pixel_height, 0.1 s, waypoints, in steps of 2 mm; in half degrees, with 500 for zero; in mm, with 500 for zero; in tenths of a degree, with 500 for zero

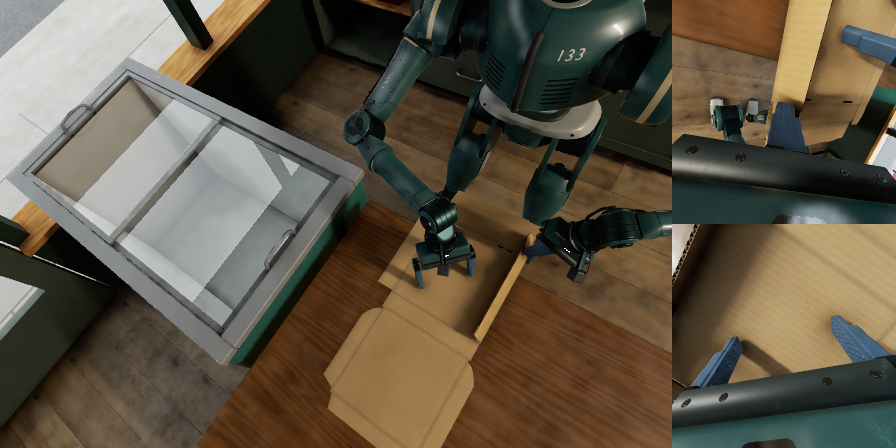R 71 963 299, 7 93 -35, -98 0 -19, 110. L 271 945 343, -51 85 14, -70 -51 51, 0. Base. Camera 1800, -18 88 43, 98 20 0

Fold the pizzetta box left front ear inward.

R445278412502501499501 L541258427500499500501 B499500500
